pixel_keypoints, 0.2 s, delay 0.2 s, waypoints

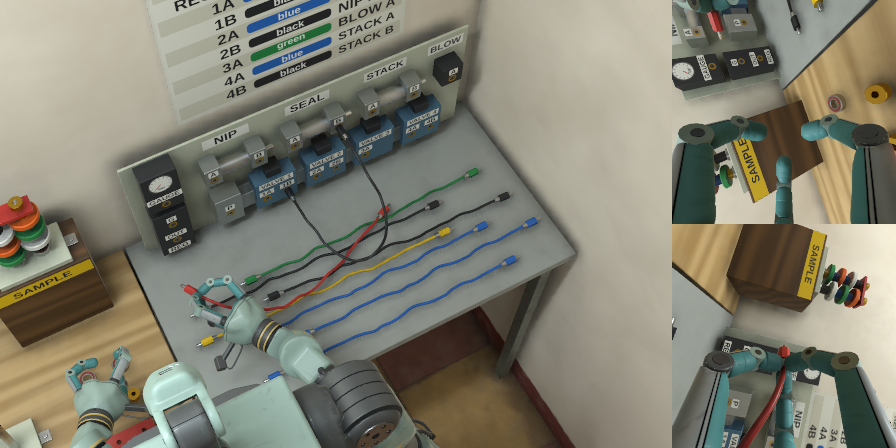R -267 134 1777, -85 -45 29, 11 -68 -72, 5, tips 0 -11 132, 8 5 133, -10 6 133. L -422 257 1734, -5 -56 83, 36 76 53, 41, tips 0 29 133, 24 -14 133, -25 -14 132. Base. Camera 1761, -1 -51 -86

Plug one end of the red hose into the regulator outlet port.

R405635502355602504353593506t500512491i485491486m516490486 L265772500283719500267686500t500500501i500499500m500499500 B500500500
